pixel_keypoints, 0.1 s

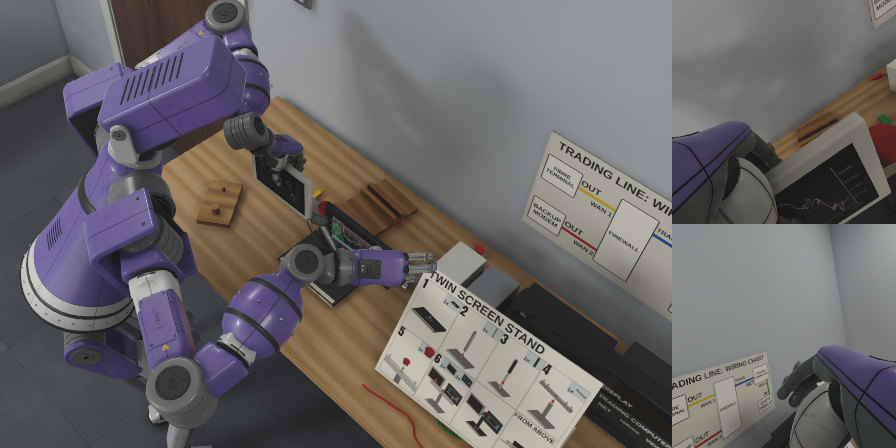R 141 63 1390, 60 -3 80, 80 11 -59, 58, tips 15 11 124, 24 83 126, 6 84 125, -10 40 66. L -114 -113 1757, -3 66 75, -70 52 -48, 36, tips 15 -21 124, 21 -72 126, 3 -72 125, -13 -73 122. Base. Camera 2320, 3 -64 -77

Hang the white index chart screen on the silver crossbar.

R539556500t500500500i500500500m500500500r500500499 L450371501444434503458422498t500480495i500511497m500507498r500502500
